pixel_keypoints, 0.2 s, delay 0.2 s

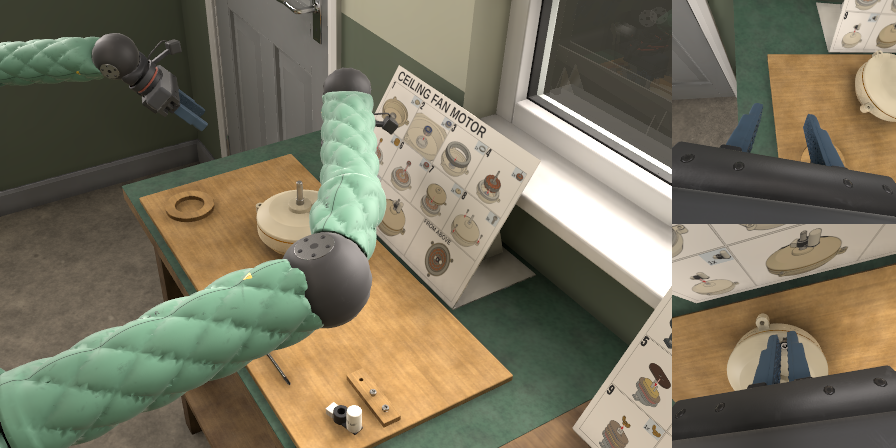R 19 -62 1476, 0 81 59, 50 51 -70, 10. L -285 -222 1608, 68 49 55, 22 58 -79, 50. Base. Camera 936, 0 -80 -60

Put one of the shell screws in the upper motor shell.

R508370527506446523511453528 L317289500 B500500500
